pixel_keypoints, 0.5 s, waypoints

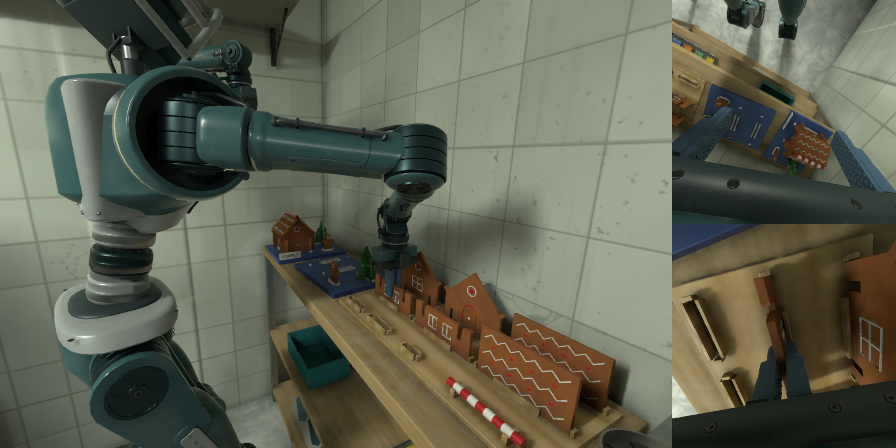R 145 172 772, 0 97 22, 90 -10 42, 7. L -267 -254 862, 0 98 22, -68 -16 72, 110. Base. Camera 385, 0 -98 -22

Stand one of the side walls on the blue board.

R553457497549528494553527498 L403300500 B500500500
